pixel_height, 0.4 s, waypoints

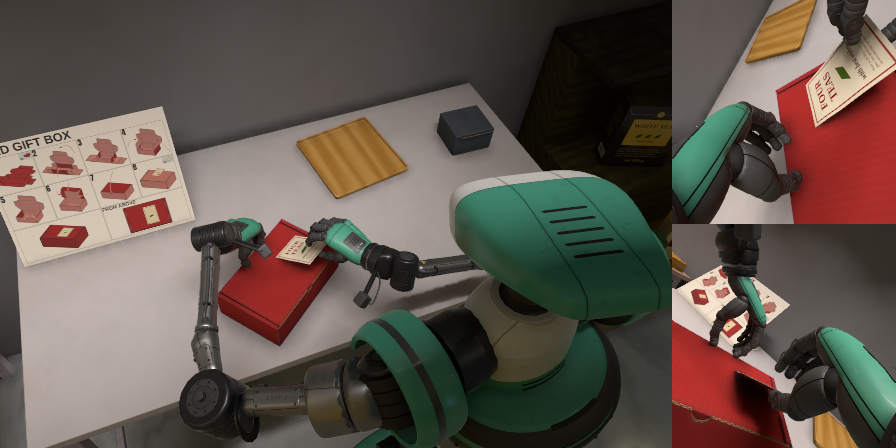R -28 1027 745, -53 75 40, -60 -67 44, 22, tips 14 29 125, 21 65 125, 4 66 125, -12 66 122, -27 67 109. L -179 1078 761, 0 100 0, -33 0 -94, 34, tips 16 -23 124, 21 -72 125, 4 -72 125, -12 -73 122, -28 -75 109. Base. Camera 1174, 1 78 62, 100 -1 0

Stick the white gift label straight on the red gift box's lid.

R315247144500500500499t500500500i500500500m500499500r500500500l500500500 L251256087500500500504t495504500i500499501m500500500r500500500l500500500 B500500500
